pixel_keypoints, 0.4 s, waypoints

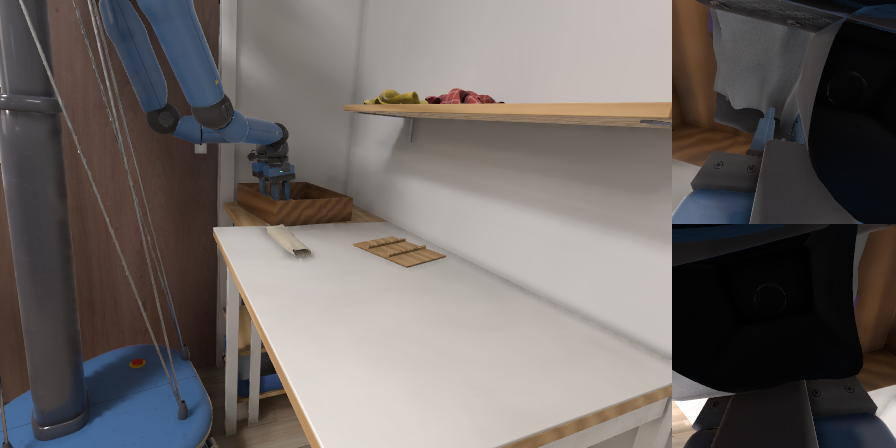R -187 -79 1335, 3 94 34, 83 -21 52, 28. L -244 -107 1429, 4 94 33, -82 22 -53, 28. Base. Camera 336, 8 -96 -25

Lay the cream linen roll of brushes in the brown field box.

R437405489435460490447456490 L425400489423451491435447491 B500500500
